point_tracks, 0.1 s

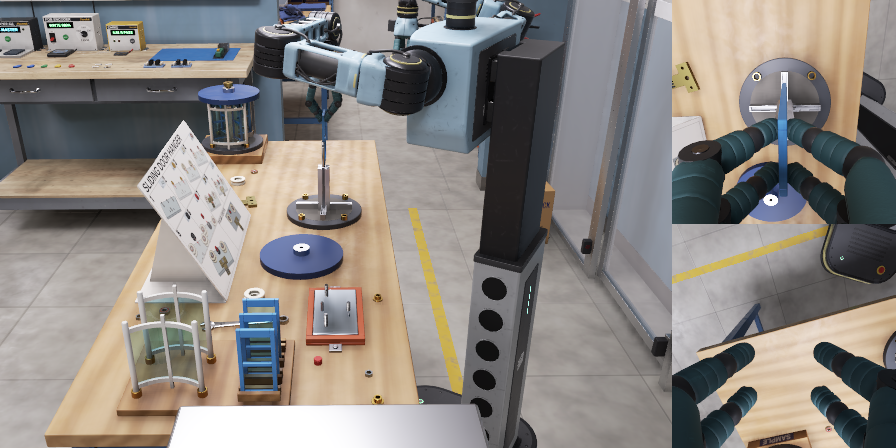R 199 -464 1946, -2 90 43, -26 41 -87, 40, tips 19 -28 131, 19 28 131, -19 28 131, -19 -29 131. L -30 -279 1713, 0 90 43, 100 3 -5, 0, tips 19 7 131, 19 -9 131, -19 -8 131, -19 8 131. Base. Camera 755, -1 -90 -44
0: (406.1, 20.8, 1.894)
1: (405.3, 61.3, 1.973)
2: (401.7, 65.6, 1.920)
3: (0.019, -0.028, 0.131)
4: (0.019, 0.028, 0.131)
5: (-0.019, 0.028, 0.131)
6: (-0.019, -0.029, 0.131)
10: (322.9, 66.8, 1.660)
11: (327.0, 113.9, 1.712)
12: (319.2, 113.7, 1.713)
13: (0.019, 0.007, 0.131)
14: (0.019, -0.009, 0.131)
15: (-0.019, -0.008, 0.131)
16: (-0.019, 0.008, 0.131)
base: (0.000, 0.000, 0.000)

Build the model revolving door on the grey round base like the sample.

4: (0.019, 0.029, 0.131)
5: (-0.019, 0.029, 0.131)
10: (322.8, 69.9, 1.664)
11: (327.0, 116.9, 1.715)
12: (319.2, 116.7, 1.716)
13: (0.019, -0.012, 0.120)
14: (0.019, 0.022, 0.111)
15: (-0.019, 0.021, 0.111)
16: (-0.019, -0.020, 0.112)
